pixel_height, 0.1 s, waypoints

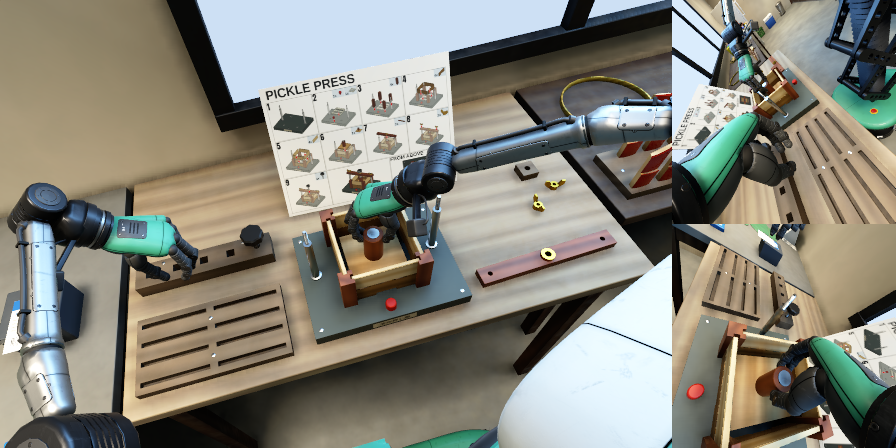R 7 678 458, -1 100 0, -97 -1 26, 33, tips 15 22 124, 24 70 126, 6 70 125, -10 43 56, -22 42 51. L -336 599 350, 0 100 0, -98 0 -22, 19, tips 15 -30 125, 24 -64 125, 7 -64 125, -9 -40 66, -22 -39 59. Base. Camera 796, -8 81 58, 100 10 0

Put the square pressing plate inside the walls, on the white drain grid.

R372235117500501499485t501515497i499492498m500492497r500500500l500500500 L174272197500500500499t500500499i500500500m500500500r500500499l500500500 B501500500
